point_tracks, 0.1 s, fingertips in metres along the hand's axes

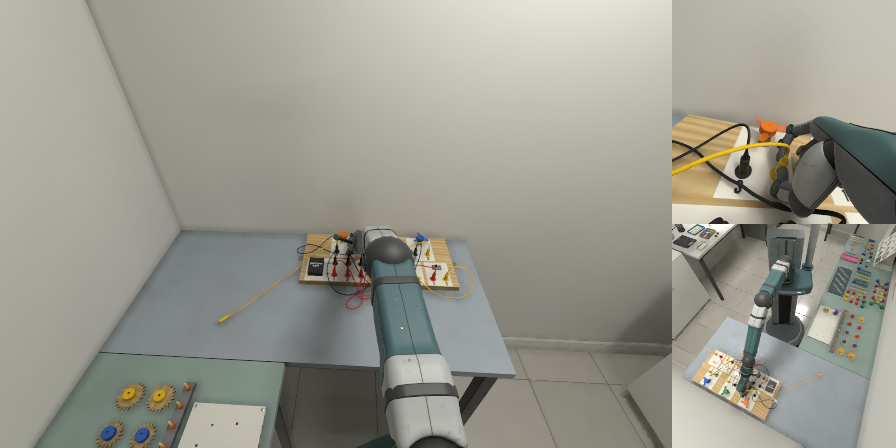R 52 97 1201, -36 56 75, 43 -62 66, 0, tips 16 35 106, 26 54 108, 7 45 63. Base. Camera 873, 0 -77 -63
0: (361.6, 231.4, 1.111)
1: (347.4, 249.9, 1.195)
2: (349.5, 246.4, 1.208)
3 thumb: (0.016, 0.035, 0.106)
4 index: (0.026, 0.054, 0.108)
5 middle: (0.007, 0.045, 0.063)
base: (0.000, 0.000, 0.000)

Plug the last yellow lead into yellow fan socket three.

0: (361.6, 230.9, 1.114)
1: (347.4, 249.2, 1.198)
2: (349.5, 245.7, 1.211)
3 thumb: (0.019, 0.047, 0.100)
4 index: (0.021, 0.045, 0.102)
5 middle: (0.007, 0.044, 0.063)
